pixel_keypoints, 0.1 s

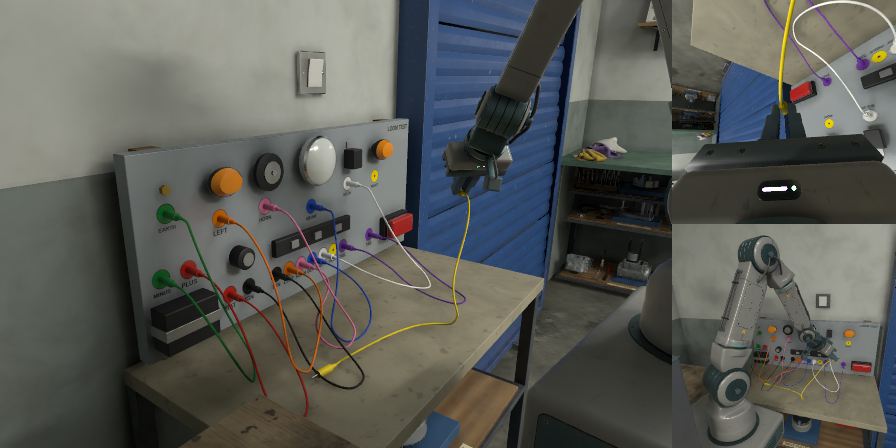R 250 -72 977, -8 48 87, -99 3 -10, 11. Base. Camera 453, 0 -96 -29

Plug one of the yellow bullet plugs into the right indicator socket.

R653356509634412508626413508 B500500500
